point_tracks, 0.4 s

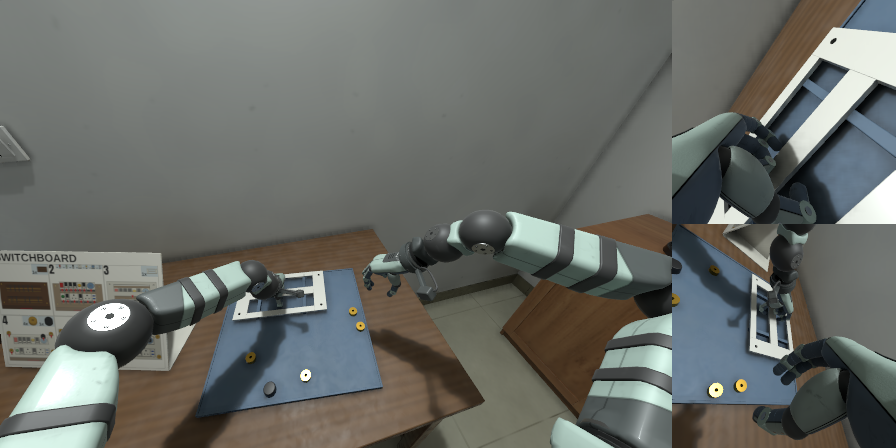R 106 156 539, 0 81 58, -87 -29 40, 35, tips 13 15 104, 20 63 105, 5 63 105, -9 34 56. L -176 233 731, 0 81 59, 13 58 -80, 26, tips 13 -13 91, 13 -65 91, 5 -37 63, -9 -34 56. Base. Camera 1412, 0 -81 -59
0: (385.7, 250.7, 0.470)
1: (390.2, 292.5, 0.528)
2: (368.4, 283.2, 0.551)
3: (0.013, 0.015, 0.104)
4: (0.020, 0.063, 0.105)
5: (0.005, 0.063, 0.105)
6: (-0.009, 0.034, 0.056)
10: (275.3, 269.1, 0.660)
11: (280.7, 300.4, 0.712)
12: (281.6, 288.6, 0.749)
13: (0.013, -0.013, 0.091)
14: (0.013, -0.065, 0.091)
15: (0.005, -0.037, 0.063)
16: (-0.009, -0.034, 0.056)
base: (0.000, 0.000, 0.000)

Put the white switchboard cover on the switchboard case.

0: (386.0, 250.7, 0.469)
1: (390.4, 292.6, 0.528)
2: (368.5, 283.2, 0.550)
4: (0.020, 0.063, 0.106)
5: (0.005, 0.063, 0.106)
6: (-0.009, 0.034, 0.055)
10: (275.2, 269.1, 0.660)
11: (280.7, 299.4, 0.715)
12: (281.5, 289.4, 0.746)
13: (0.014, -0.018, 0.091)
14: (0.014, -0.060, 0.091)
